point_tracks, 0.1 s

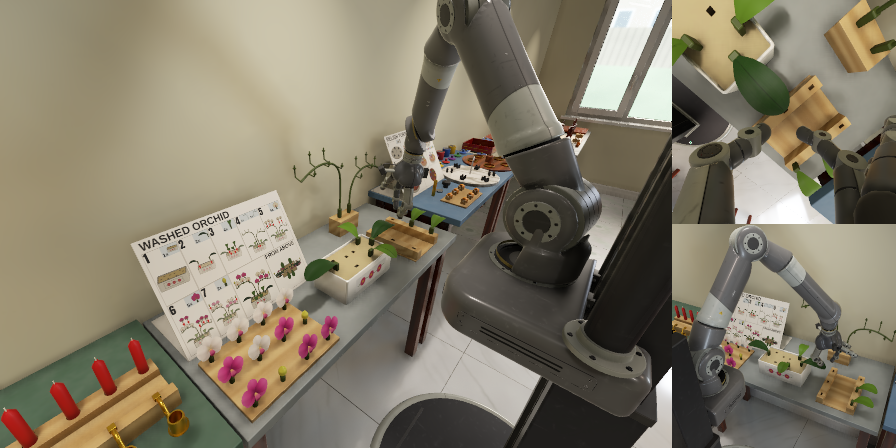R 216 -56 1105, -13 83 55, -10 -56 82, 33, tips 0 -30 176, 30 125 156, 0 27 178, -30 125 157. Base. Camera 642, 3 -88 -48
0: (406.3, 175.2, 1.039)
1: (399.7, 210.9, 1.083)
2: (395.6, 202.8, 1.127)
3: (0.000, -0.030, 0.176)
4: (0.030, 0.125, 0.156)
5: (0.000, 0.027, 0.178)
6: (-0.030, 0.125, 0.157)
base: (0.000, 0.000, 0.000)

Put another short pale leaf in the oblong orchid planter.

0: (412.2, 176.0, 1.091)
1: (407.7, 210.2, 1.134)
2: (400.3, 202.8, 1.175)
3: (0.000, -0.030, 0.175)
4: (0.030, 0.126, 0.156)
6: (-0.030, 0.126, 0.156)
base: (0.000, 0.000, -0.001)
